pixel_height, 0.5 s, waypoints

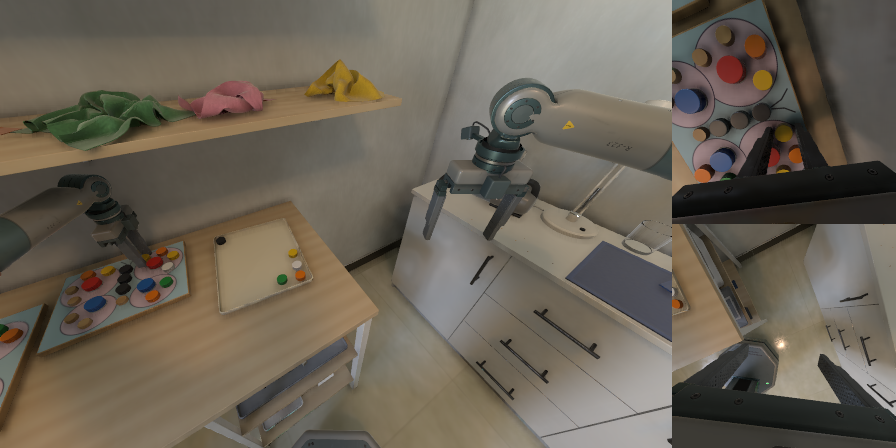R 277 345 372, 0 100 0, 100 0 -1, 128. L -621 554 480, 0 100 0, -32 0 95, 41. Base. Camera 585, 0 65 76, 100 0 0

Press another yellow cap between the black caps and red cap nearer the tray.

R458232240500500500500 L140254043500500500495 B500500500
